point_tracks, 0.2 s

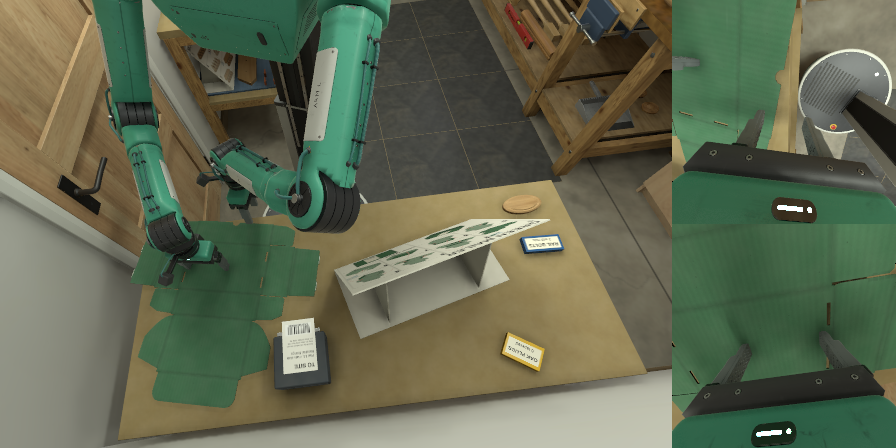R -361 116 937, 6 47 88, -100 -3 8, 100. L -247 -37 978, 5 60 80, 8 -80 60, 56. Base. Camera 876, -6 -46 -89
0: (186.3, 247.1, 0.831)
1: (226.5, 265.3, 0.932)
2: (185.2, 263.7, 0.942)
10: (238.8, 181.3, 0.882)
11: (253.1, 200.4, 1.000)
12: (247.1, 220.5, 0.955)
base: (0.000, 0.000, 0.000)

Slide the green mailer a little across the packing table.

0: (188.3, 248.0, 0.843)
1: (227.9, 265.5, 0.944)
2: (187.0, 263.8, 0.954)
10: (238.5, 181.9, 0.882)
11: (252.9, 200.8, 1.000)
12: (246.9, 221.0, 0.955)
